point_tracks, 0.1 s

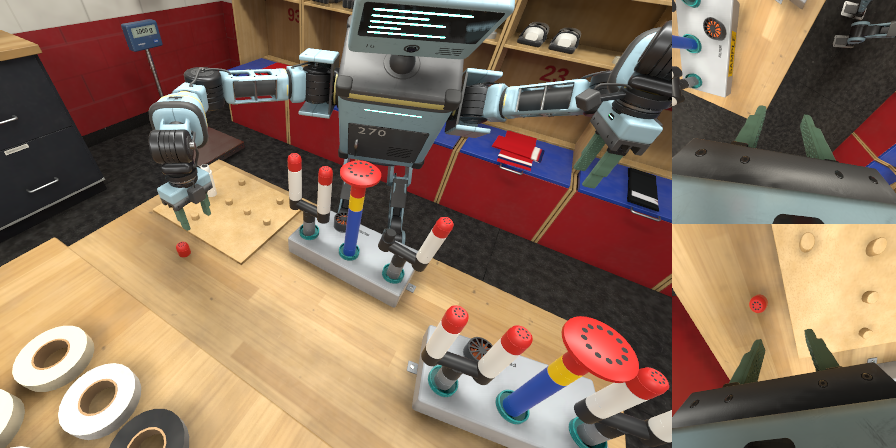R -361 -16 813, -7 71 70, 52 -57 63, 57. L 477 -98 599, -7 72 69, 26 -66 71, 49. Base. Camera 705, 7 -72 -70
0: (182.7, 179.1, 0.729)
1: (183.1, 225.4, 0.789)
2: (206.9, 208.6, 0.838)
10: (632.0, 110.4, 0.515)
11: (580.9, 161.9, 0.623)
12: (591.9, 181.6, 0.574)
base: (0.000, 0.000, 0.000)

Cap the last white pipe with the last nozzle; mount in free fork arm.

0: (171.5, 194.0, 0.750)
1: (172.6, 238.1, 0.809)
2: (196.6, 221.1, 0.858)
10: (632.0, 110.3, 0.515)
11: (580.9, 161.7, 0.623)
12: (591.8, 181.5, 0.574)
